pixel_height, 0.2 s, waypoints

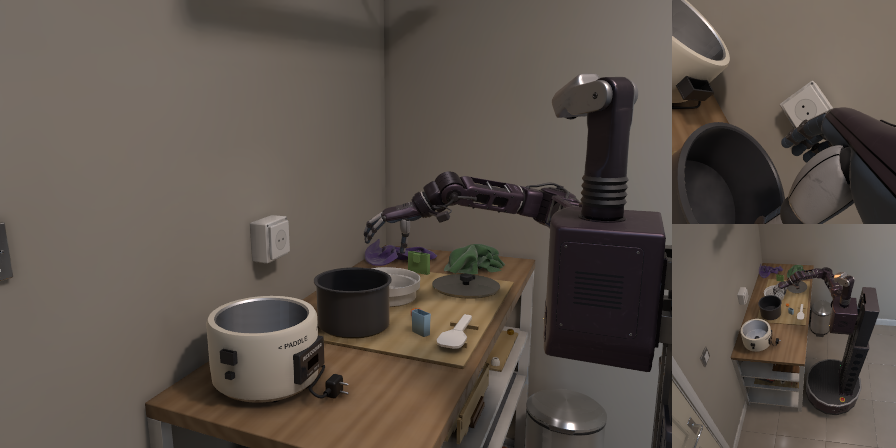R 109 360 1344, -33 93 16, -94 -33 0, 76, tips 13 -5 104, 18 83 106, 3 84 105, -10 84 102, -24 84 88. Base. Camera 588, -1 22 97, 100 3 0

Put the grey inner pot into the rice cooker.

R380265181500500500463t500520500i500482500m500480500r500480500l501485504 B501500500
